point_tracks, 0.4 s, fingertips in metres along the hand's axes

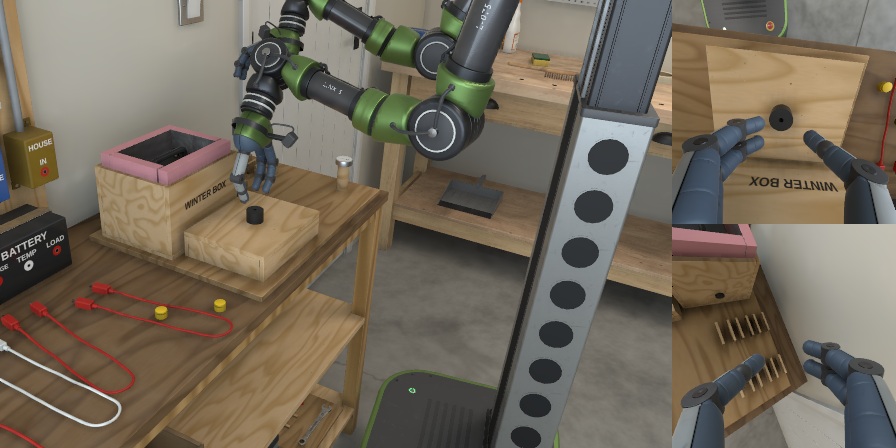R -199 -326 1427, -70 66 27, -58 -75 31, 41, tips 0 -30 145, 12 29 147, -12 29 146. L -158 -66 1187, -7 89 46, -43 39 -82, 42, tips 0 30 145, 12 -29 146, -12 -29 146. Base. Camera 642, 7 -88 -47
0: (283.7, 41.6, 1.394)
1: (255.4, 89.6, 1.417)
2: (241.0, 71.4, 1.437)
3 thumb: (0.000, -0.030, 0.145)
4 index: (0.012, 0.029, 0.147)
5 middle: (-0.012, 0.029, 0.146)
10: (252.6, 128.2, 1.132)
11: (243.2, 194.2, 1.162)
12: (260.6, 183.0, 1.213)
13 thumb: (0.000, 0.030, 0.145)
14 index: (0.012, -0.029, 0.146)
15 middle: (-0.012, -0.029, 0.146)
base: (0.000, 0.000, 0.000)

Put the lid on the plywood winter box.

0: (277.1, 34.5, 1.358)
1: (253.5, 86.4, 1.361)
2: (246.1, 78.6, 1.410)
10: (254.3, 130.9, 1.135)
11: (245.1, 196.6, 1.165)
12: (262.4, 185.3, 1.216)
